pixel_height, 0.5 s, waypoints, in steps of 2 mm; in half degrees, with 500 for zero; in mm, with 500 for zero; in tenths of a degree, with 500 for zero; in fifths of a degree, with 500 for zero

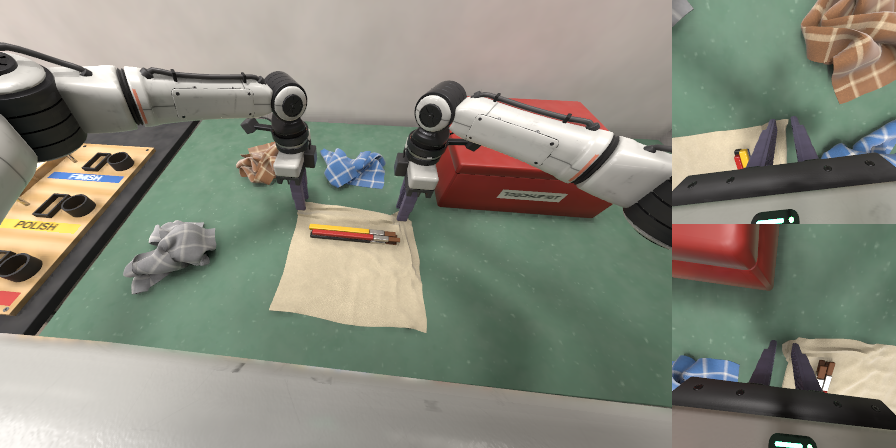R 164 453 366, 0 100 0, -11 0 -99, 28. L -87 454 401, 0 100 0, 12 0 99, 27. Base. Head 6 54. Camera 1267, 0 81 58, 100 0 0

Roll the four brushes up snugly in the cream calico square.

R401210406500500499495 L301200406499500499497 B500500500
